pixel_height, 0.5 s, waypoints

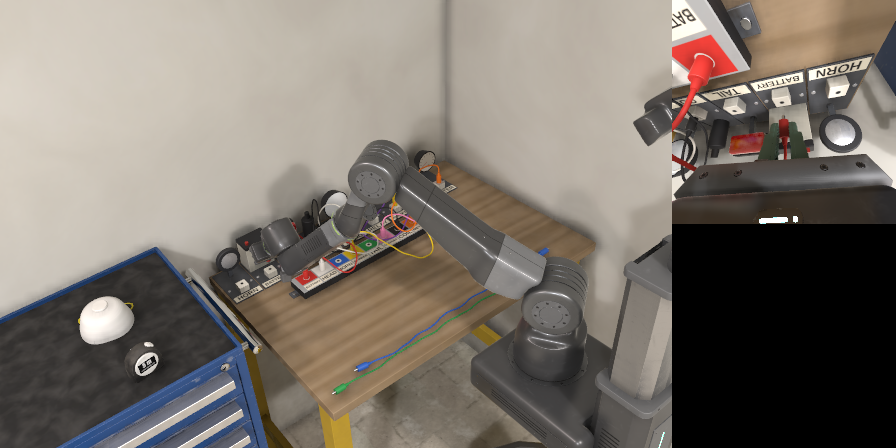R -289 1125 1403, -30 74 61, -90 0 -44, 13. Base. Camera 1205, -6 59 80, 100 9 0

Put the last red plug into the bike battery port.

R268257070500500500487 B500500500
